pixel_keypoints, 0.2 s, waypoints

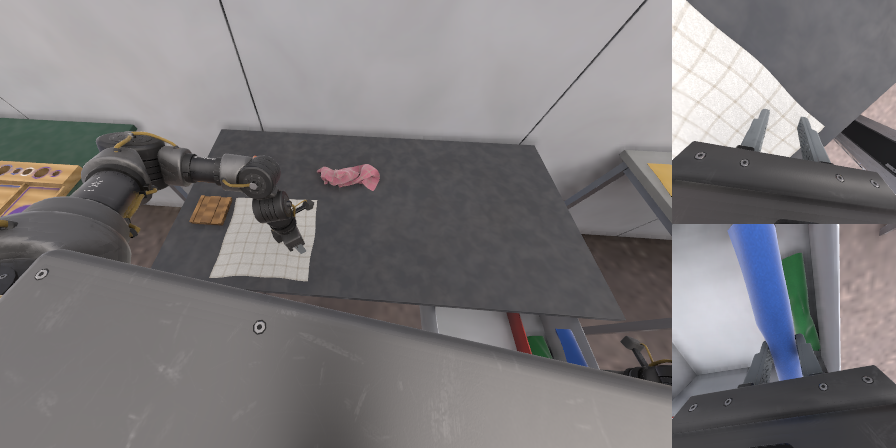R 671 418 604, -4 50 87, 100 8 0, 32. L -117 64 716, 17 50 85, 44 73 -52, 40. Base. Head 12 60. Camera 1524, 0 -50 -87

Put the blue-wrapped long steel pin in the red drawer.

R787736546729727538743729540 L449500500466539500459518500 B500500500
